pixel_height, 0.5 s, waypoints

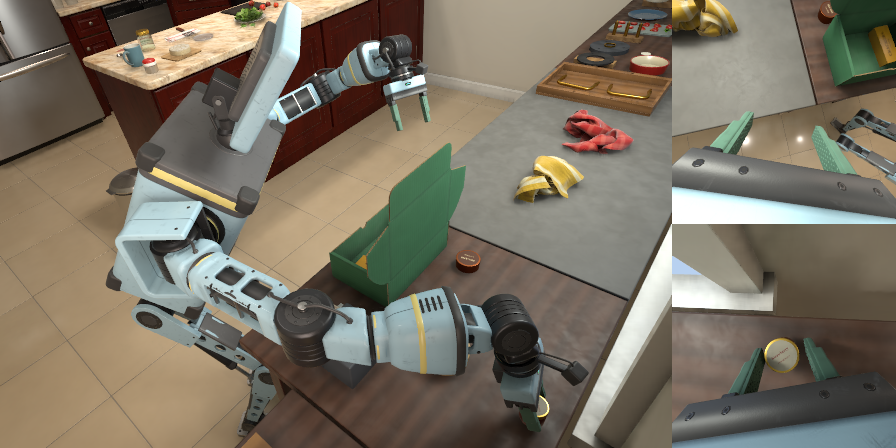R 271 763 385, 32 93 -16, -44 -1 -90, 55. L 164 608 1170, 19 88 -43, -91 0 -41, 82. Base. Camera 803, -6 64 77, 99 10 0

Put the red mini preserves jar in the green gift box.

R535407041501499500497 L412121196500500500501 B499500500
